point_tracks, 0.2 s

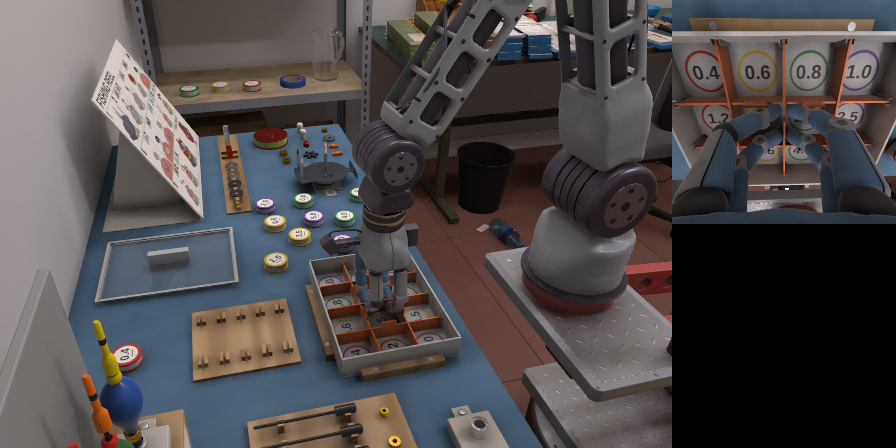R 66 121 842, -1 83 56, -26 -54 80, 4, tips 18 -10 145, 18 10 145, -18 10 146, -18 -10 145. Camera 583, 0 -84 -54
0: (381.2, 237.8, 0.776)
1: (379.6, 305.8, 0.832)
2: (374.6, 295.6, 0.852)
3: (0.018, -0.010, 0.145)
4: (0.018, 0.010, 0.145)
5: (-0.018, 0.010, 0.146)
6: (-0.018, -0.010, 0.145)

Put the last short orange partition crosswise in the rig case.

0: (381.4, 228.7, 0.768)
1: (379.7, 298.1, 0.825)
2: (374.5, 287.7, 0.845)
4: (0.018, 0.011, 0.145)
5: (-0.018, 0.012, 0.146)
6: (-0.018, -0.013, 0.145)
